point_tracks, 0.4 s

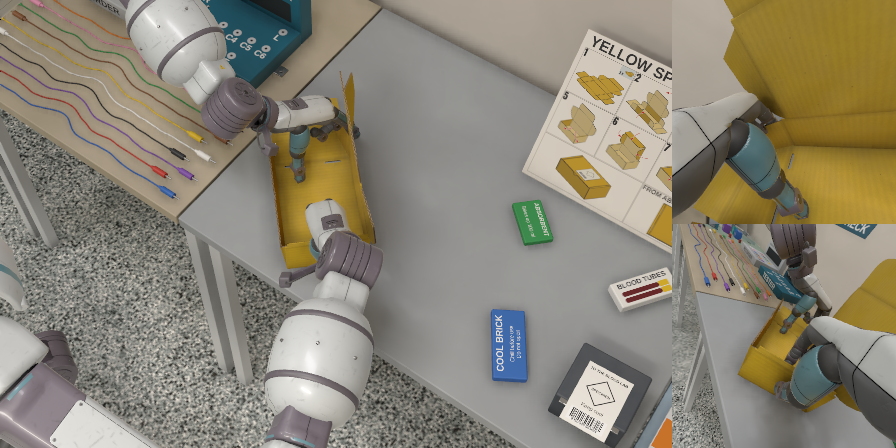R -21 43 1677, -2 39 92, -15 -91 38, 8, tips 21 43 152, 22 86 154, 8 57 81. L -14 -139 1812, 30 55 78, -76 63 -15, 82, tips 22 15 151, 22 -121 155, 9 -55 93. Base. Camera 1483, 0 -54 -84
0: (323.1, 220.8, 1.567)
1: (324.0, 254.6, 1.672)
2: (321.7, 239.7, 1.683)
3: (0.021, 0.043, 0.152)
4: (0.022, 0.086, 0.154)
5: (0.008, 0.057, 0.081)
10: (307.5, 110.0, 1.719)
11: (307.1, 166.8, 1.805)
12: (347.8, 133.7, 1.820)
13: (0.022, 0.015, 0.151)
14: (0.022, -0.121, 0.155)
15: (0.009, -0.055, 0.093)
base: (0.000, 0.000, 0.000)

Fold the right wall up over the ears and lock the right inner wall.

0: (324.7, 219.9, 1.565)
1: (324.3, 253.7, 1.669)
2: (322.8, 243.4, 1.678)
3: (0.023, 0.057, 0.149)
4: (0.024, 0.071, 0.151)
5: (0.009, 0.056, 0.079)
10: (306.8, 117.2, 1.734)
11: (309.4, 170.3, 1.823)
12: (345.2, 140.8, 1.835)
13: (0.016, 0.016, 0.150)
14: (0.022, -0.112, 0.157)
15: (0.008, -0.056, 0.094)
